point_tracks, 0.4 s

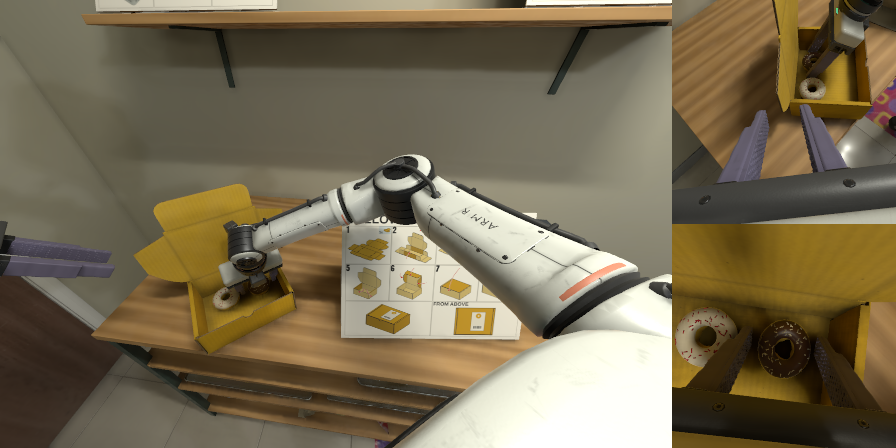R -222 166 643, -21 49 85, 85 -33 40, 76. L -451 76 438, 50 26 82, 69 45 -56, 39. Base. Head -29 39. Camera 1374, 0 -78 -63
0: (252.4, 267.9, 0.541)
1: (239.4, 289.1, 0.624)
2: (272.9, 274.4, 0.662)
10: (-7.1, 252.8, 0.339)
11: (103.2, 271.0, 0.421)
12: (99.8, 254.1, 0.454)
base: (0.000, 0.000, 0.000)
head: (-0.501, 0.679)

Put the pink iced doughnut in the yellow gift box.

0: (251.7, 264.5, 0.534)
1: (238.7, 286.3, 0.617)
2: (272.6, 271.7, 0.655)
10: (-6.9, 252.9, 0.339)
11: (103.3, 271.1, 0.421)
12: (100.0, 254.2, 0.454)
